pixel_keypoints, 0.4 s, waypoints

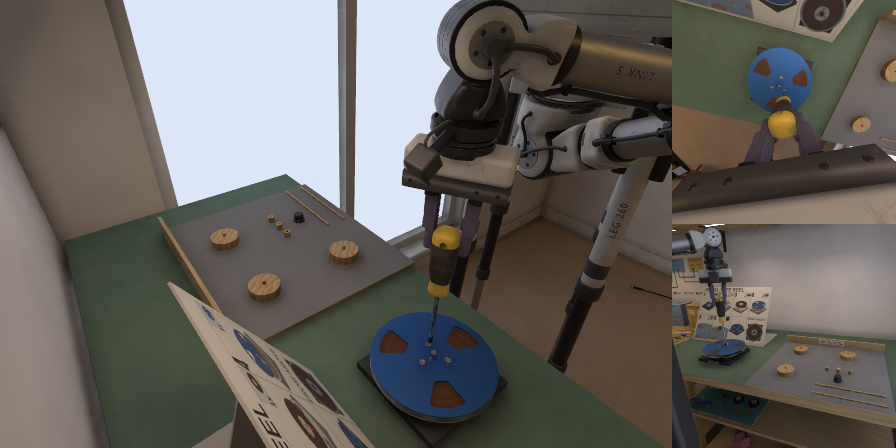R 134 20 481, 2 84 55, -89 -23 39, 31. Camera 520, -1 -84 -55

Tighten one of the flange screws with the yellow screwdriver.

R622383502621514541595529465
